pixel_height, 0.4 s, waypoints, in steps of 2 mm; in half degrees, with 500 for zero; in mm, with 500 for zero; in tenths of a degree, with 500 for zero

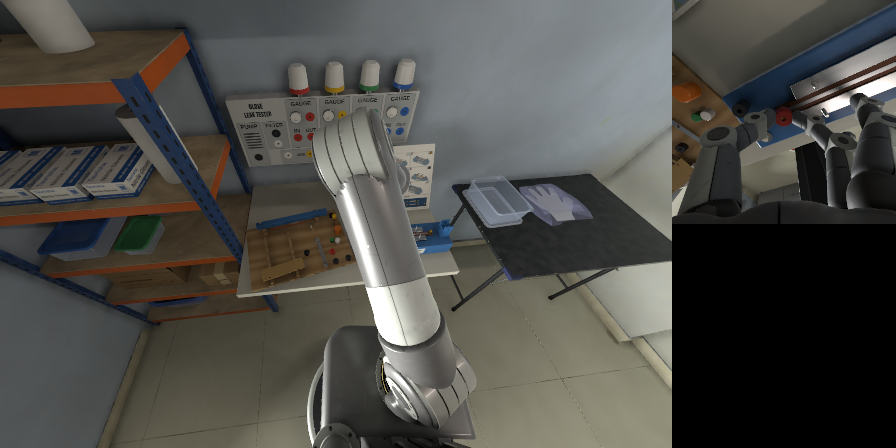R 171 743 530, 0 100 0, 92 0 -39, 19, tips 0 -23 175, 30 94 176, 0 19 178, -30 98 175. Base. Camera 1683, 0 79 61, 100 0 0

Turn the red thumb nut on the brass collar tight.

R378232471500575499502t500498500i500501500m500502500r500500500 B500500500
